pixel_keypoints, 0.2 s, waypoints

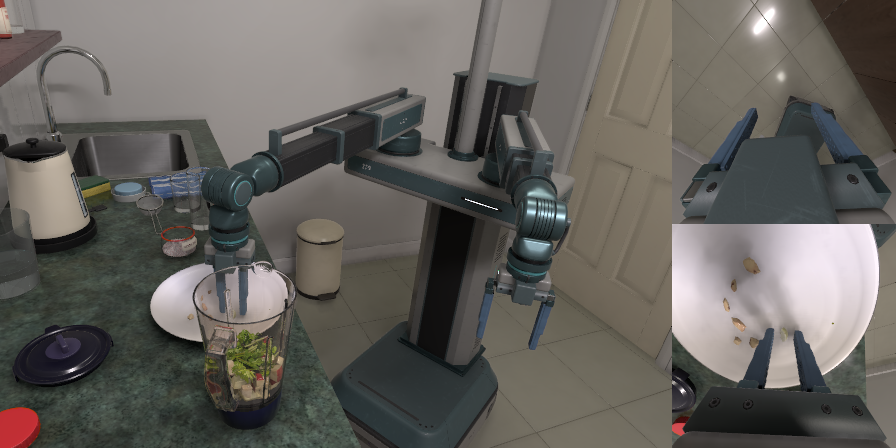R -195 155 874, -7 90 44, 100 9 -3, 29. L 310 204 844, -6 89 44, -96 -18 22, 80. Camera 1471, 6 -89 -44

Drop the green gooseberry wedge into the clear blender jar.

R394541502 L683587501
